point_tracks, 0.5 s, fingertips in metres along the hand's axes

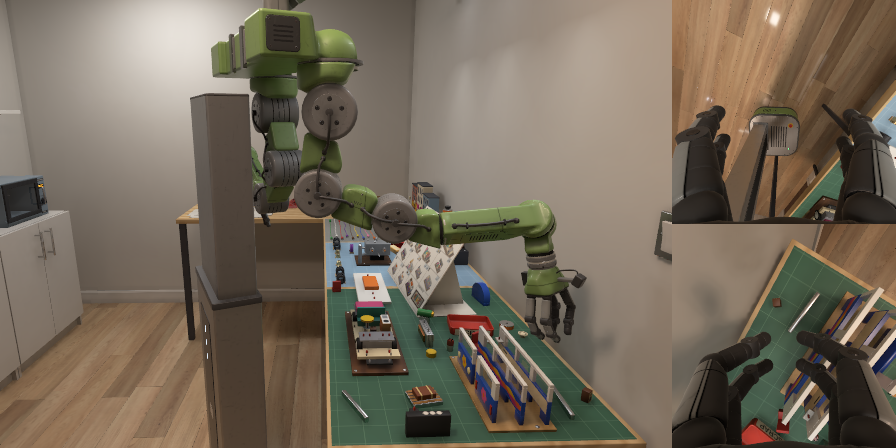R 484 239 992, 21 98 8, -82 22 -52, 28, tips 18 -22 146, 18 22 146, -18 22 146, -18 -22 147. L -331 3 1678, 0 97 23, 91 -10 41, 126, tips 18 74 147, 18 -74 147, -18 -74 147, -18 74 147. Base. Camera 1407, 0 -97 -24
0: (543.7, 278.2, 0.983)
1: (559.0, 326.8, 1.004)
2: (546.8, 334.1, 0.979)
3 thumb: (0.018, -0.022, 0.146)
4 index: (0.018, 0.022, 0.146)
5 middle: (-0.018, 0.022, 0.146)
6 ring: (-0.018, -0.022, 0.147)
10: (245.3, 192.1, 1.650)
11: (265.7, 221.7, 1.708)
12: (227.3, 225.7, 1.648)
13 thumb: (0.018, 0.074, 0.147)
14 index: (0.018, -0.074, 0.147)
15 middle: (-0.018, -0.074, 0.147)
16 ring: (-0.018, 0.074, 0.147)
base: (0.000, 0.000, 0.000)

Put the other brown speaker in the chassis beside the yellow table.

0: (567.0, 305.1, 0.970)
1: (575.8, 354.6, 0.995)
2: (565.3, 361.7, 0.967)
10: (245.7, 192.0, 1.649)
11: (266.0, 221.7, 1.707)
12: (227.6, 225.6, 1.647)
